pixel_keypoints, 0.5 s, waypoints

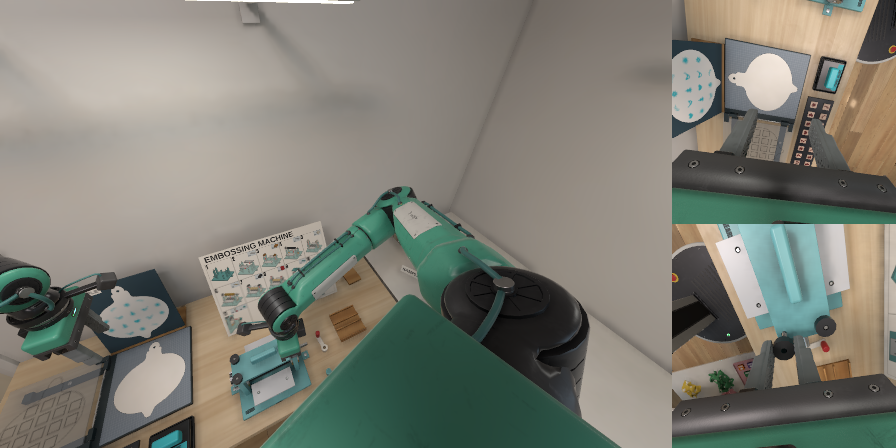R -122 338 647, 0 75 66, -33 -62 71, 23. L -496 246 492, 0 75 66, 43 60 -67, 59. Base. Camera 844, 0 -75 -66

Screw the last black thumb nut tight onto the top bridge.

R450658523456693533454682507 L216632500 B500500500
